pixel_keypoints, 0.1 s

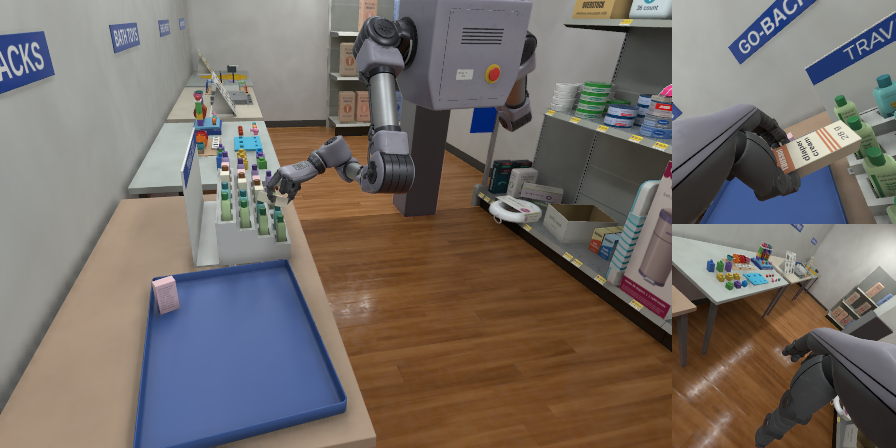R 380 -493 1640, -3 90 44, -38 -42 82, 96, tips 15 -12 123, 26 105 124, 5 106 125, -16 106 122, -40 102 103. L -169 -77 1246, -42 86 30, 77 17 61, 36, tips 15 -20 124, 23 -71 125, 5 -71 125, -12 -43 56, -28 -39 51. Base. Camera 742, 3 -90 -44

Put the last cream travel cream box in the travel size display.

R599263500 L462399524450455509438447521t501489498i500506499m500506499r500501501l500500500 B500500500
